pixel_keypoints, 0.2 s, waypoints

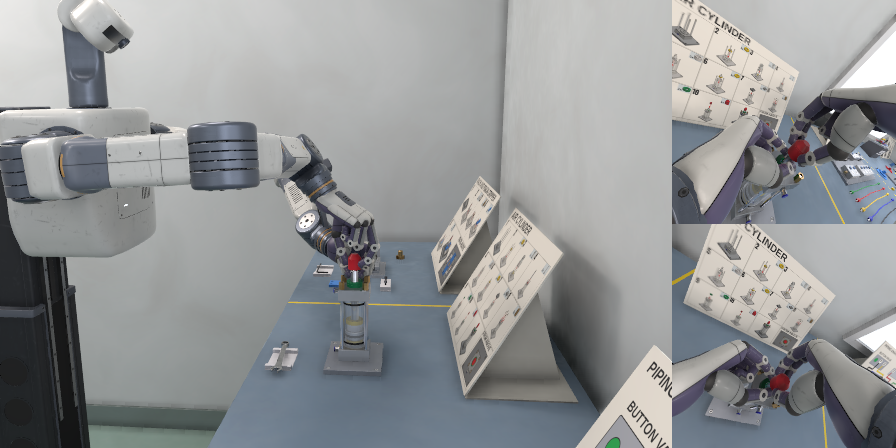R 35 68 1184, 1 98 20, 95 5 -30, 18, tips 15 31 124, 24 63 125, 7 64 125, -10 43 56, -22 42 51. L 37 97 1198, -10 49 -87, -99 -1 11, 2, tips 17 -35 124, 16 -59 125, 7 -45 62, -10 -43 56, -22 -42 51. Base. Camera 517, -1 -98 -20

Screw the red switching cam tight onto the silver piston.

R517459499511550498522551500t500502499i500500500m500500500r500500500l501500500 L522525500513572499521572500t504474488i505527487m500500500r500500500l500500500 B500500500
